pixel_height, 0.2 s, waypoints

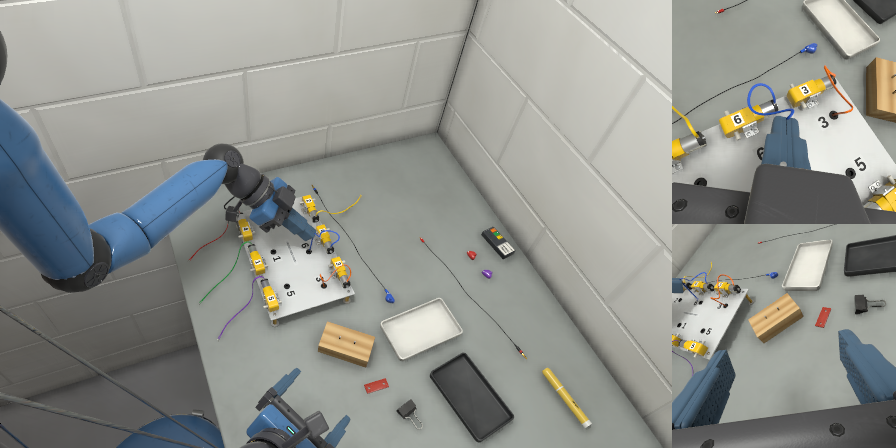R 33 821 282, 44 55 71, 76 20 -62, 94. L 10 877 649, 73 65 -19, -24 -1 -97, 0. Base. Camera 983, 6 79 61, 100 -8 0

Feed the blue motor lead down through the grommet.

R315401163 L305231104497500498501 B500500500
